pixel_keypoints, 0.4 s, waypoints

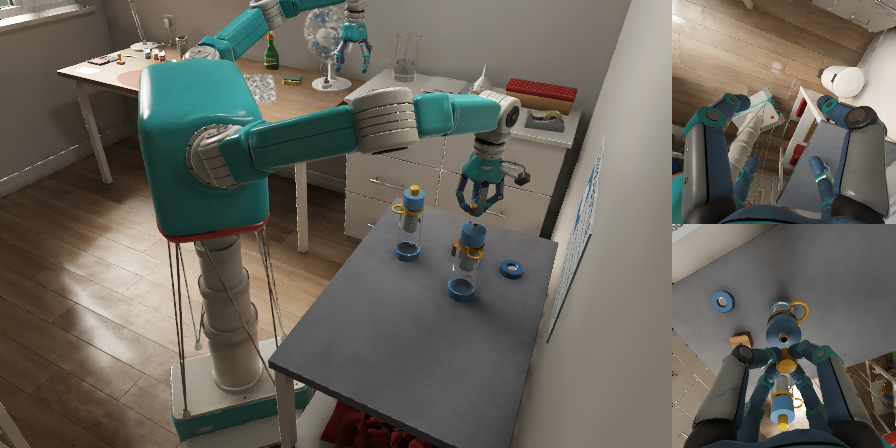R 301 -35 1032, -2 84 54, -99 -8 9, 14, tips 0 -12 121, 15 0 123, 0 16 123, -12 0 122. L 52 -491 1481, -2 81 58, 81 -33 49, 93, tips 0 53 123, 54 0 123, 0 -53 123, -53 0 123. Base. Camera 810, 1 -81 -58

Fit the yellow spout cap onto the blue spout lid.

R636412503642484504632485505t501526481i458502456m502458457r538503464 L517200500531257501500266498t500500500i500500500m500500500r500500500 B500500500
